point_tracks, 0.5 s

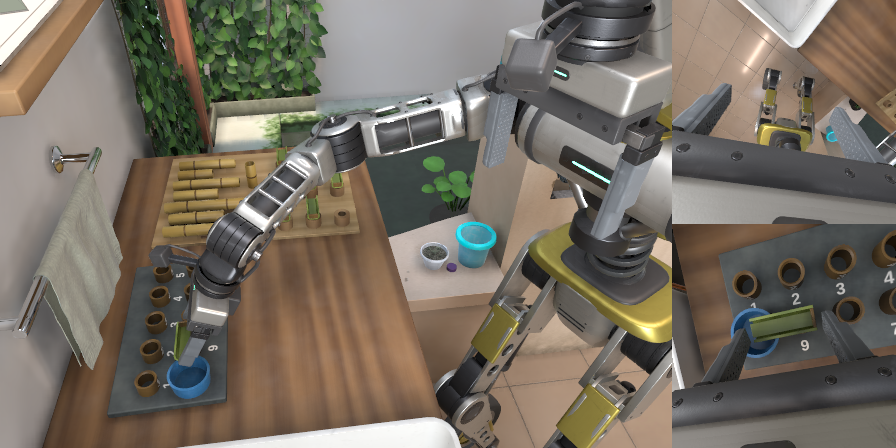R -232 175 843, -44 73 52, -15 -63 76, 81. L 180 -34 457, 1 77 64, -53 -53 66, 110. Base. Camera 748, -2 -77 -64
0: (212.8, 282.6, 0.781)
1: (186.1, 360.3, 0.804)
2: (190.1, 310.0, 0.881)
10: (585.3, 45.3, 0.381)
11: (490.6, 149.4, 0.500)
12: (611.8, 223.4, 0.415)
base: (0.000, 0.000, 0.000)

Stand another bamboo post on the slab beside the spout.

0: (220.7, 248.8, 0.778)
1: (201.6, 328.8, 0.803)
2: (198.5, 285.2, 0.874)
10: (585.4, 45.2, 0.381)
11: (490.7, 149.3, 0.500)
12: (611.9, 223.3, 0.415)
